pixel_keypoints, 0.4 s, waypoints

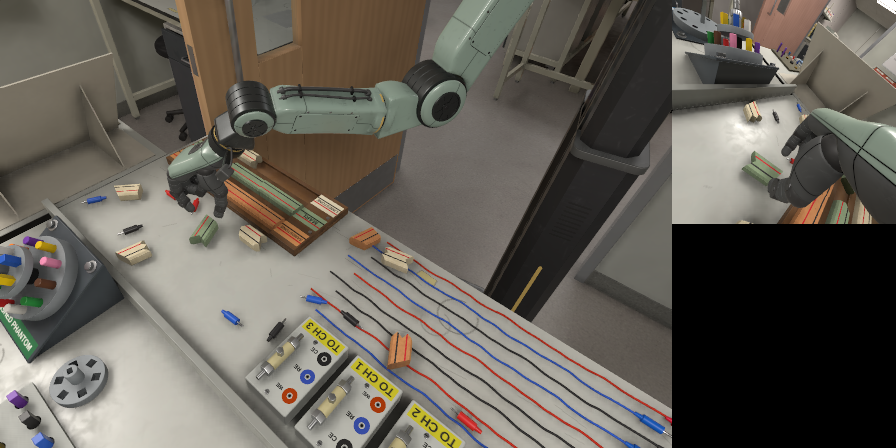R -268 -33 813, -3 70 72, -97 -19 14, 25, tips 20 25 148, 20 87 150, 8 52 89, -13 48 79. Base. Camera 637, 3 -70 -72

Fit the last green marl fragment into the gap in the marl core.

R355433526380502523357496524t500501500i500498500m500500500r500500499 B500500500
